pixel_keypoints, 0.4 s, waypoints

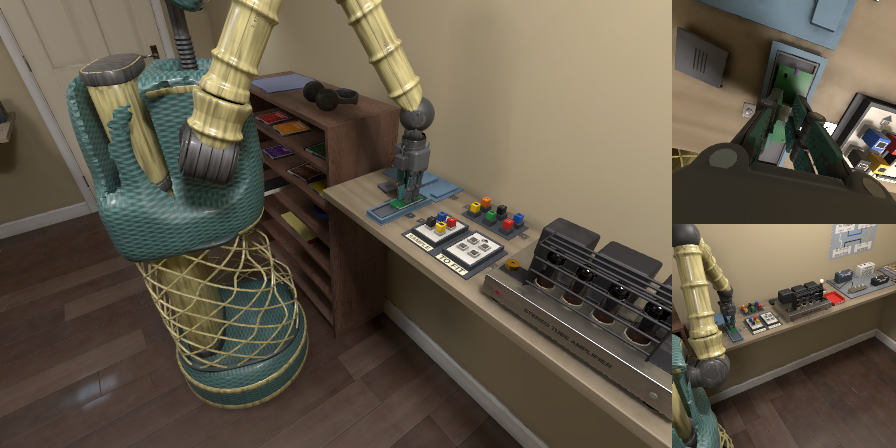R 208 -87 999, 2 81 58, 56 47 -68, 16. Base. Camera 548, -2 -82 -58

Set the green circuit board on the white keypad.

R574400504567454501573460507 B500500500
